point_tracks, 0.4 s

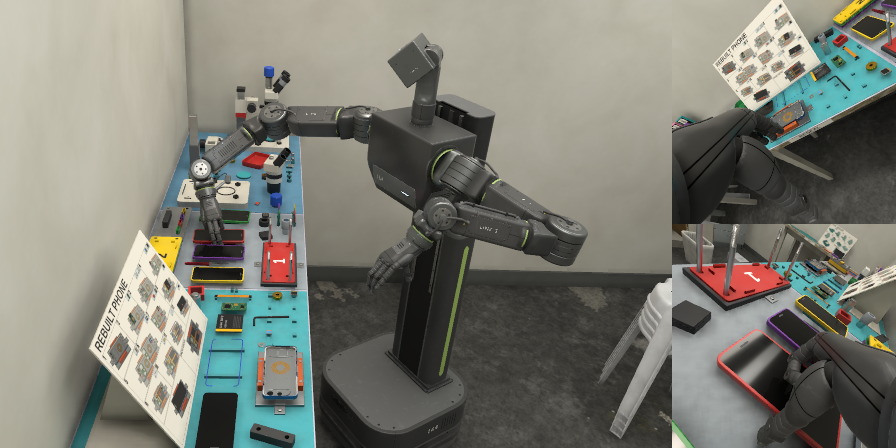R -363 26 1954, 13 83 54, 27 50 -83, 59, tips 7 -7 103, 17 29 61, 4 101 103, -12 102 97, -16 28 52. L 125 134 1448, -7 87 48, 94 -10 32, 81, tips 13 10 103, 18 -89 104, 3 -90 105, -11 -90 102, -24 -88 86. Base. Camera 1016, 7 -87 -48
0: (210.8, 199.1, 1.889)
1: (218.7, 225.0, 1.987)
2: (221.5, 237.8, 1.921)
3: (0.007, -0.007, 0.103)
4: (0.017, 0.029, 0.061)
5: (0.004, 0.101, 0.103)
6: (-0.012, 0.102, 0.097)
7: (-0.016, 0.028, 0.052)
10: (394.7, 236.0, 1.390)
11: (408.0, 277.4, 1.464)
12: (368.7, 282.9, 1.432)
13: (0.013, 0.010, 0.103)
14: (0.018, -0.089, 0.104)
15: (0.003, -0.090, 0.105)
16: (-0.011, -0.090, 0.102)
17: (-0.024, -0.088, 0.086)
base: (0.000, 0.000, 0.000)

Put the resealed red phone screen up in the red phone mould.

0: (210.9, 199.2, 1.889)
1: (219.0, 226.4, 1.981)
2: (221.3, 236.7, 1.928)
3: (0.009, 0.006, 0.105)
4: (0.017, 0.029, 0.060)
5: (0.004, 0.093, 0.106)
6: (-0.011, 0.093, 0.101)
10: (394.6, 236.0, 1.389)
11: (407.9, 277.5, 1.464)
12: (368.6, 283.0, 1.432)
